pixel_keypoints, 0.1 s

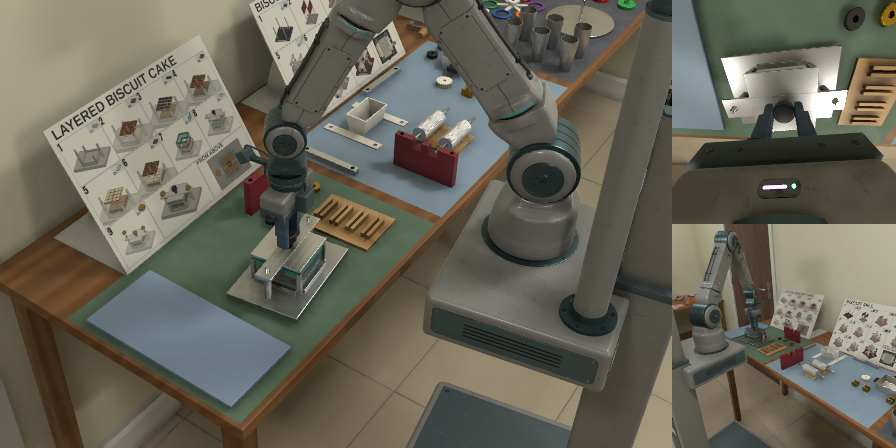R -85 21 1659, -1 76 64, 45 -57 69, 29. Base. Camera 1982, 1 -77 -64

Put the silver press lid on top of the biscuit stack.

R450440502449525508454515496 B500500500
